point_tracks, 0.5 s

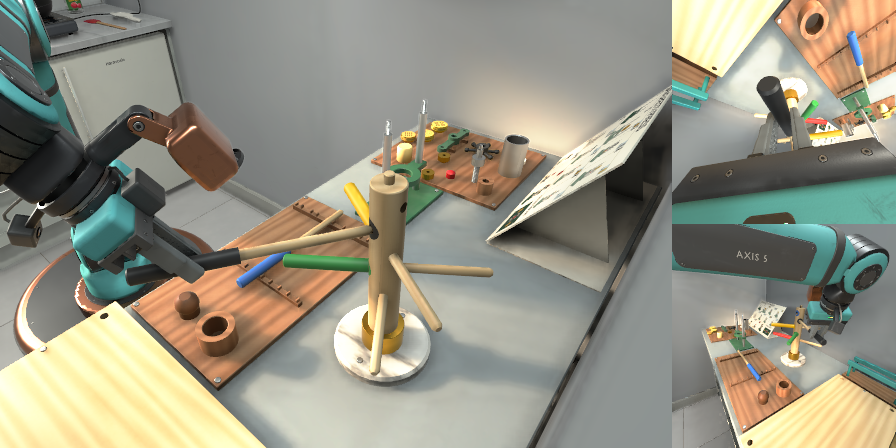R -163 43 491, 52 56 65, -33 -57 76, 18. Camera 580, -2 -79 -61
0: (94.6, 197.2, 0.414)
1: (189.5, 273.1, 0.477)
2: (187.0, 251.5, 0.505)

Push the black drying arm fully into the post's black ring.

0: (111.6, 193.7, 0.419)
1: (202.6, 264.1, 0.488)
2: (200.8, 252.8, 0.504)
